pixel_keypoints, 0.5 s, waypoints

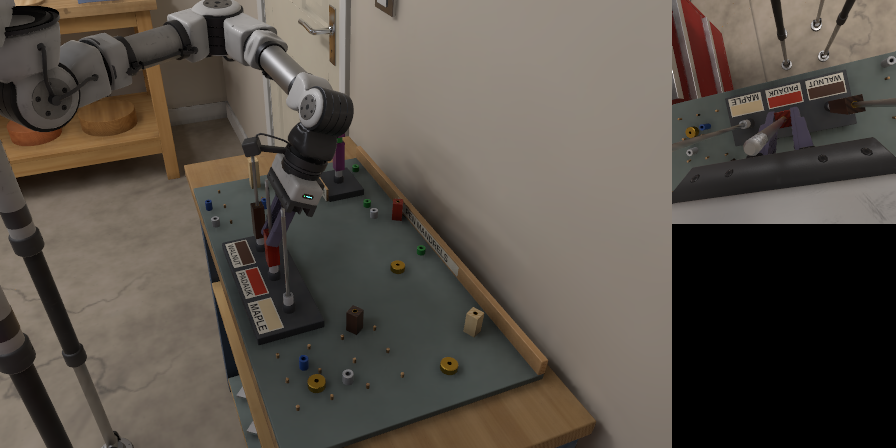R -106 17 945, -41 82 39, -36 -54 76, 19. Base. Camera 685, 0 -81 -58

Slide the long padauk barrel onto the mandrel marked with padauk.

R462420501440528494431500507 B500500500
